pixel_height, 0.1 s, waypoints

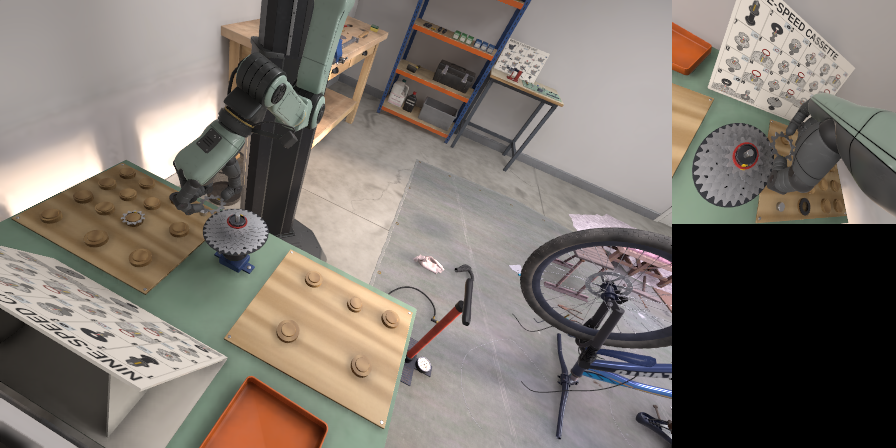R -136 470 478, 1 100 7, -67 6 -74, 26, tips 22 25 129, 22 88 131, 8 53 83, -13 50 73. Base. Camera 637, 18 68 71, 97 -26 0

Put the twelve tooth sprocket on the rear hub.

R234212163501495499496t500502499i500496499m500500500r500500500 B500500501
